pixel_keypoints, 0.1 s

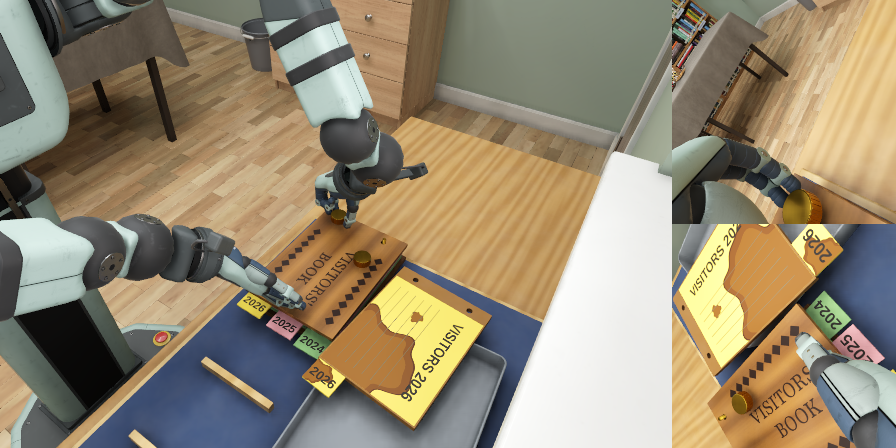R -57 32 625, 71 -45 54, 21 87 45, 25, tips 46 87 62, 22 121 81, 4 129 85, -15 119 85. L 6 -15 783, -1 73 68, 56 57 -60, 32, tips 12 -17 104, 20 -62 105, 6 -62 105, -8 -34 55. Base. Camera 595, 1 -73 -68

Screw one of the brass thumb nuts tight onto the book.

R382608504452514503461560506t500500500i500501499m496505492r500503496 L504398501510497503495474499t500497501i500502500m500504500r500500500 B500500500
